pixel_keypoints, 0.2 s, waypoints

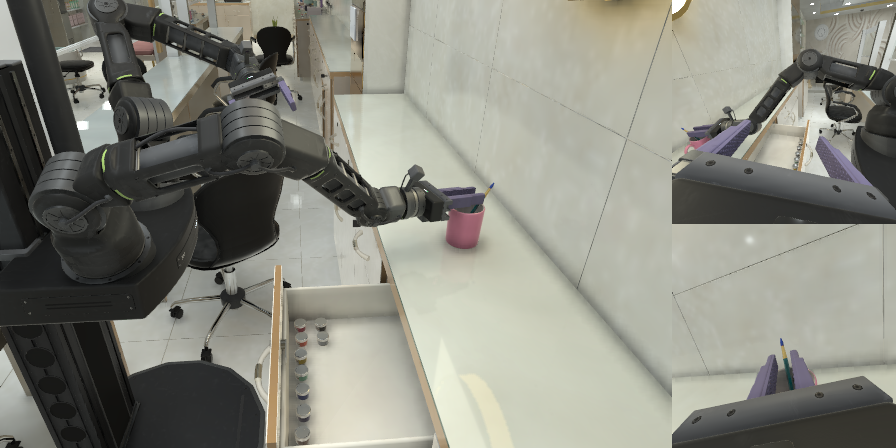R 313 -65 1038, 94 -11 33, 34 46 -82, 24. L -157 -252 1044, 37 68 -63, -92 39 -11, 110. Camera 779, 0 -87 -50

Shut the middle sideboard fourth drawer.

R579460481621446481633458480 L422306481417363490457338485
